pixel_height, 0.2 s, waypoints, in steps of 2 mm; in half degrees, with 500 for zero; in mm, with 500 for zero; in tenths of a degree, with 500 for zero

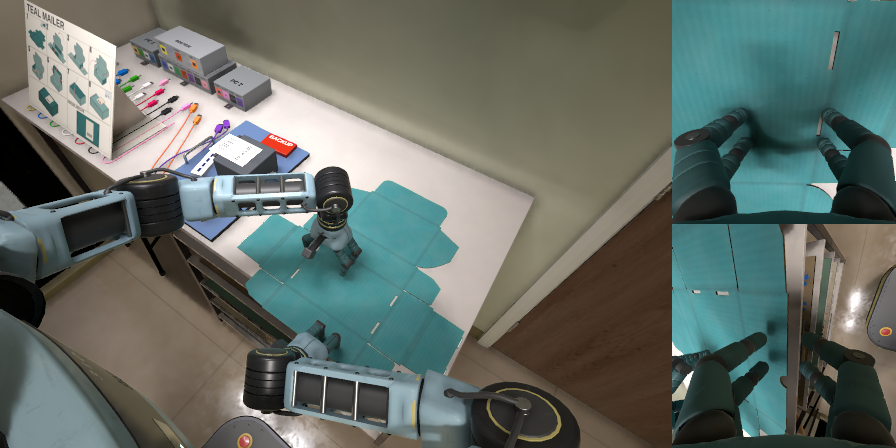R -6 707 228, 30 85 44, -49 53 -69, 35, tips 19 -25 131, 19 26 131, -19 26 131, -19 -26 131. L 12 704 444, 0 100 0, -82 0 57, 75, tips 19 46 131, 19 -45 131, -19 -44 131, -19 47 131. Base. Camera 1591, 3 80 61, 100 -3 0

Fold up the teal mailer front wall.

R324345439500500500500t500500500i500501500m500500501r500500501 L330257440500500500501t499499500i500499500m500499500r500499500 B500500500
